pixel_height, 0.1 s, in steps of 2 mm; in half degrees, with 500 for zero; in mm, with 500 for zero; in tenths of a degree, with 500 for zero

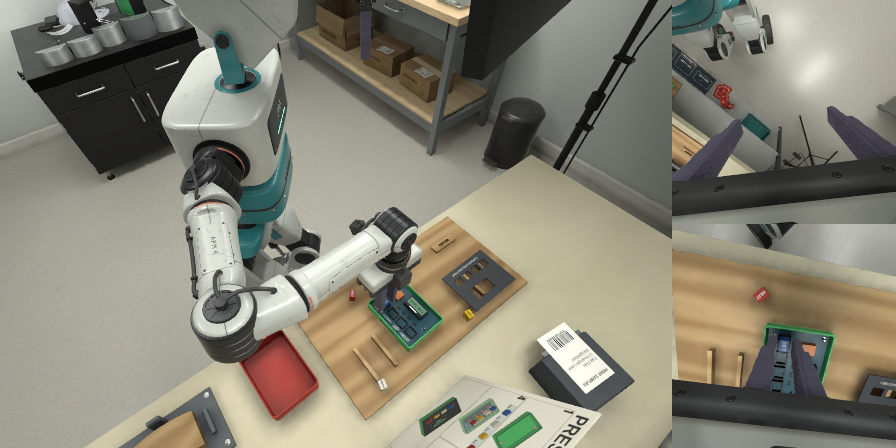R 74 754 372, -1 100 -1, 79 1 61, 23. L 56 467 992, 0 100 0, 5 0 100, 128. Base. Camera 1662, -4 78 62, 100 5 0

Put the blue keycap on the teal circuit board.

R384298457500500500505 B500500500
